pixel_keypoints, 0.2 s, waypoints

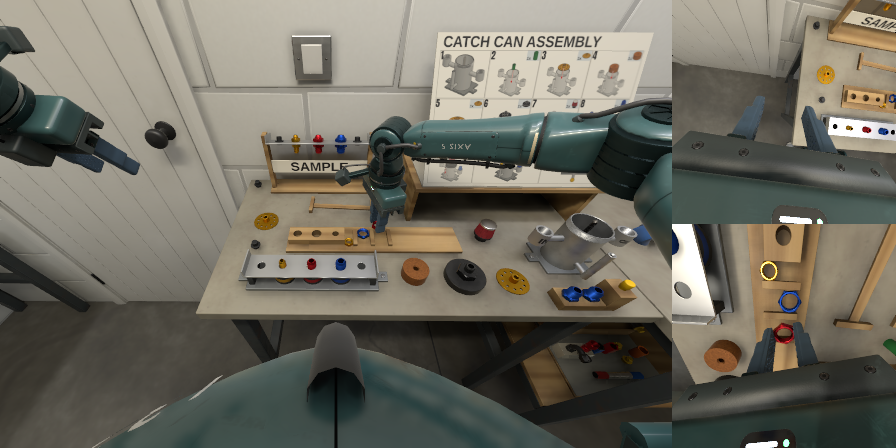R 97 -3 580, 0 69 72, -28 -69 67, 25. L -347 -92 381, 4 25 97, 100 8 -6, 50. Base. Head 0 46. Camera 472, 0 -70 -72

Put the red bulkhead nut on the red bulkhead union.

R541432468538500488532493458 B500500500 E499500
